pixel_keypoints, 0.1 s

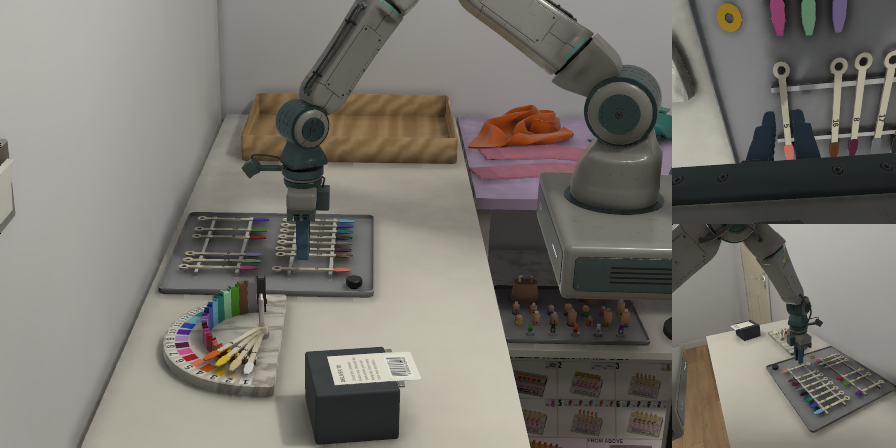R -56 44 1908, -1 93 37, 4 -37 93, 17. Base. Camera 806, 0 -93 -37

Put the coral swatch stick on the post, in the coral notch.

R466450504466555504467542504 B500500500
